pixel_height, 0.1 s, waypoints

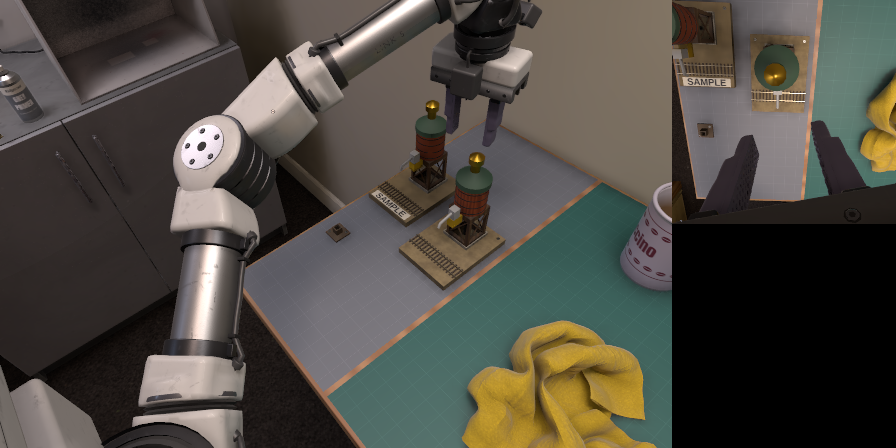R 147 419 538, 0 100 0, 79 0 -62, 45. Base. Camera 699, -8 74 67, 99 10 0

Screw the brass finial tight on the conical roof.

done
